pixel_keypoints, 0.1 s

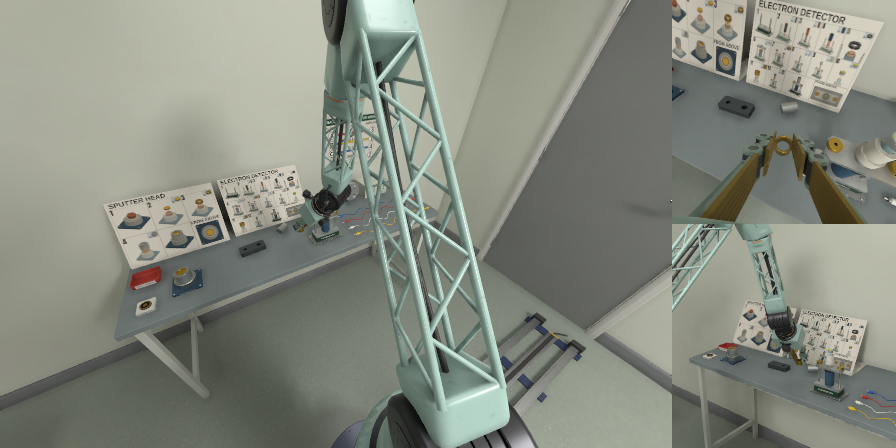R -161 6 1020, -47 31 83, 71 -42 56, 31. Base. Camera 776, 0 -80 -61

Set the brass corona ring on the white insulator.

R478468483466485496470482479 B500500500
